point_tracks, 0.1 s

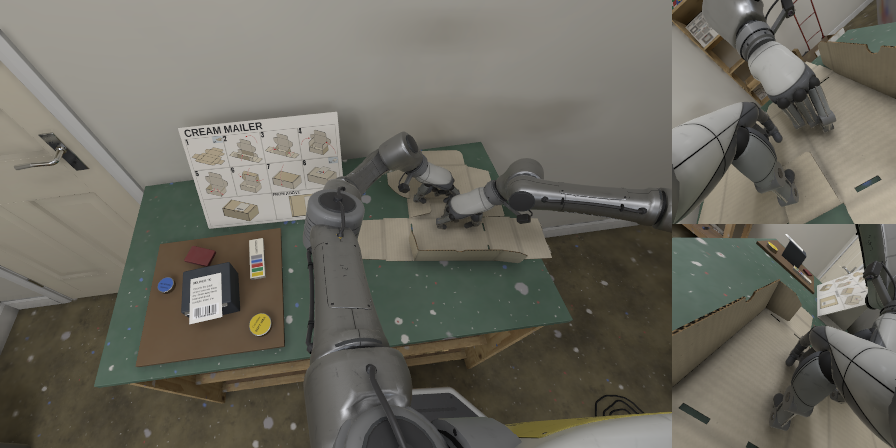R 343 10 938, 5 49 87, -100 3 4, 30, tips 14 19 122, 16 83 124, 6 47 80, -11 44 72. L 292 -65 965, 12 53 84, -99 4 12, 30, tips 14 -19 122, 16 -82 123, 7 -47 80, -11 -43 71. Base. Camera 823, -6 -54 -84
0: (466.8, 204.0, 0.834)
1: (463.0, 226.2, 0.937)
2: (445.4, 226.7, 0.939)
3: (0.014, 0.019, 0.122)
4: (0.016, 0.083, 0.124)
5: (0.006, 0.047, 0.080)
6: (-0.011, 0.044, 0.072)
10: (439.5, 174.5, 0.865)
11: (424.9, 201.6, 0.968)
12: (442.2, 200.8, 0.962)
13: (0.014, -0.019, 0.122)
14: (0.016, -0.082, 0.123)
15: (0.007, -0.047, 0.080)
16: (-0.011, -0.043, 0.071)
base: (0.000, 0.000, 0.000)

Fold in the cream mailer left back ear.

0: (465.8, 208.0, 0.844)
1: (462.5, 229.8, 0.947)
2: (445.7, 230.5, 0.949)
3: (0.014, 0.021, 0.124)
4: (0.017, 0.084, 0.126)
5: (0.006, 0.047, 0.081)
6: (-0.011, 0.043, 0.071)
10: (435.0, 166.3, 0.833)
11: (422.8, 195.3, 0.937)
12: (440.6, 193.9, 0.929)
13: (0.015, -0.019, 0.122)
